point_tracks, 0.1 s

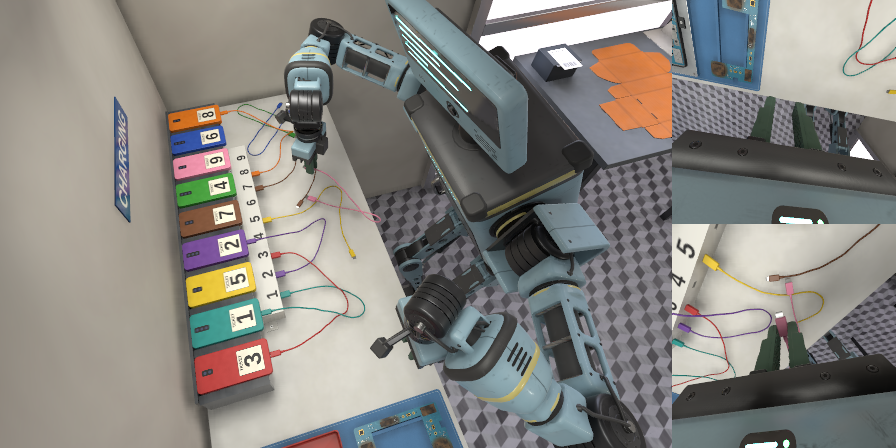R -66 -154 1070, 0 54 84, 37 -78 50, 11. L 144 233 756, -1 54 84, -27 -81 52, 23. Base. Camera 1857, 0 -53 -85
0: (307.8, 133.5, 0.969)
1: (308.2, 170.1, 1.062)
2: (312.8, 161.9, 1.077)
10: (422.3, 324.6, 0.655)
11: (406.3, 334.4, 0.767)
12: (414.6, 356.4, 0.745)
base: (0.000, 0.000, 0.000)

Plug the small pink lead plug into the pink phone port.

0: (291.6, 128.0, 0.993)
1: (294.5, 163.0, 1.089)
2: (296.4, 157.6, 1.099)
10: (422.3, 324.5, 0.655)
11: (406.2, 334.3, 0.767)
12: (414.5, 356.3, 0.744)
